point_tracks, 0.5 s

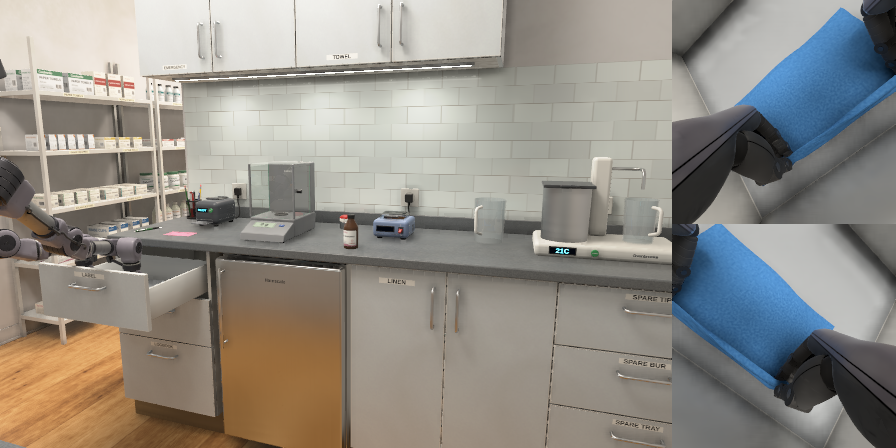R -786 307 1832, -17 89 -42, 24 45 86, 0, tips 14 39 123, 21 51 125, 5 52 125, -11 51 122, -29 53 110. L -971 296 1897, -22 91 -36, -32 -41 -85, 0, tips 13 -43 123, 21 -53 126, 5 -54 127, -11 -51 122, -29 -53 110. Base. Camera 1328, -1 -98 -18
0: (135.6, 275.1, 1.882)
1: (122.9, 304.4, 1.823)
2: (126.2, 306.1, 1.840)
3: (0.014, 0.039, 0.123)
4: (0.021, 0.051, 0.125)
5: (0.005, 0.052, 0.125)
6: (-0.011, 0.051, 0.122)
7: (-0.029, 0.053, 0.110)
10: (96.1, 270.1, 1.940)
11: (82.1, 298.7, 1.889)
12: (86.0, 300.1, 1.906)
13: (0.013, -0.043, 0.123)
14: (0.021, -0.053, 0.126)
15: (0.005, -0.054, 0.127)
16: (-0.011, -0.051, 0.122)
17: (-0.029, -0.053, 0.110)
base: (0.000, 0.000, 0.000)

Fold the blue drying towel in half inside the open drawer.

0: (135.6, 275.1, 1.882)
1: (120.2, 303.1, 1.809)
2: (128.9, 307.4, 1.854)
3: (0.015, 0.024, 0.125)
4: (0.023, 0.070, 0.125)
5: (0.005, 0.075, 0.125)
6: (-0.013, 0.069, 0.122)
7: (-0.033, 0.070, 0.109)
10: (96.0, 270.1, 1.940)
11: (78.9, 297.6, 1.875)
12: (89.0, 301.2, 1.919)
13: (0.015, -0.024, 0.124)
14: (0.023, -0.070, 0.125)
15: (0.005, -0.071, 0.125)
16: (-0.013, -0.069, 0.122)
17: (-0.033, -0.069, 0.109)
